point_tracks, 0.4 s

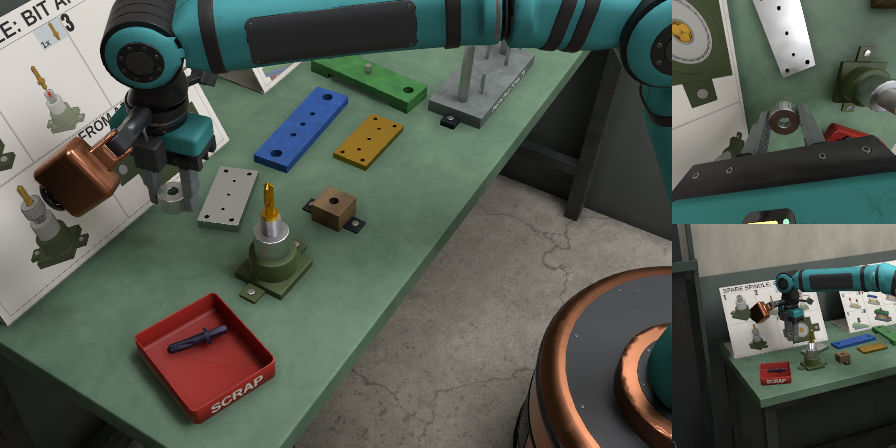R -201 -35 1020, -1 71 70, 95 23 -22, 37. Camera 779, 0 -71 -70
0: (159.1, 117.4, 0.936)
1: (152.2, 189.9, 1.027)
2: (193.9, 200.2, 1.014)

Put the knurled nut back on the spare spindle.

0: (172.1, 52.4, 0.861)
1: (165.4, 142.1, 0.945)
2: (206.5, 142.1, 0.946)
